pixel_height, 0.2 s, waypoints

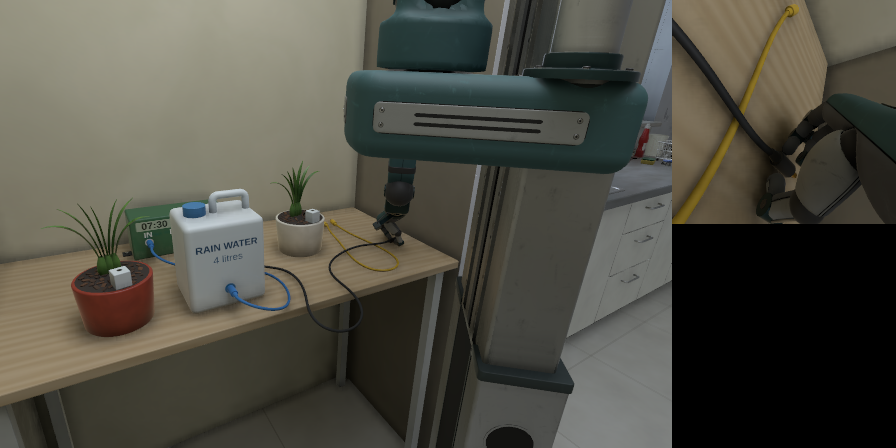R 195 465 1099, 38 91 15, -37 0 93, 15, tips 17 25 107, 18 65 108, 7 44 74. Base. Camera 466, 1 35 94, 100 -4 0

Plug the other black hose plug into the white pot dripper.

R393241001500500500495t500504500i500495500m500500500 B500500500
